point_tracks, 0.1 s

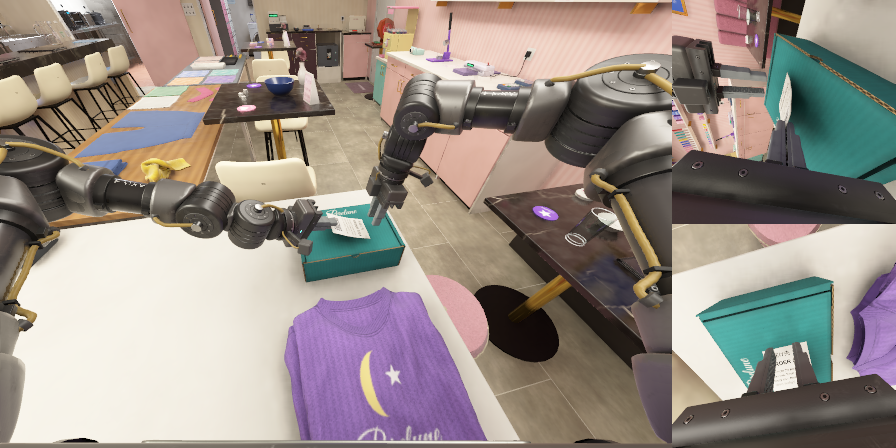R 103 -19 597, -19 72 66, 21 69 -69, 24. L -13 -1 575, 72 -1 69, -49 70 52, 0. Base. Head 0 45. Camera 543, 0 -71 -71
0: (389.1, 177.2, 0.518)
1: (370.9, 210.5, 0.613)
2: (376.3, 221.5, 0.582)
10: (289.8, 223.0, 0.492)
11: (328.2, 225.2, 0.580)
12: (332.0, 219.7, 0.570)
base: (0.000, 0.000, 0.000)
head: (0.001, 0.785)

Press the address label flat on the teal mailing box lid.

0: (383.3, 179.4, 0.517)
1: (367.0, 212.3, 0.613)
2: (372.2, 223.4, 0.583)
10: (288.5, 225.9, 0.497)
11: (326.8, 227.6, 0.586)
12: (330.4, 222.2, 0.575)
head: (0.002, 0.785)
